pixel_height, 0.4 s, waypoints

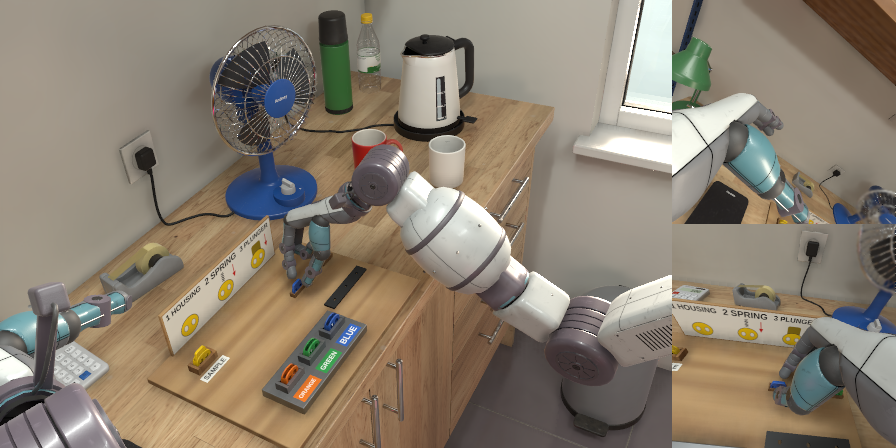R -129 820 960, -26 91 -32, -74 3 67, 6, tips 21 39 153, 24 76 155, 9 54 93. L -305 416 460, 4 37 93, 100 -1 -4, 119, tips 21 13 152, 30 -130 154, 6 -130 154. Camera 873, -5 60 80, 100 8 0

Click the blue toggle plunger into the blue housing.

R296276045500501500499t500500500i500500500m500500499 L037307456
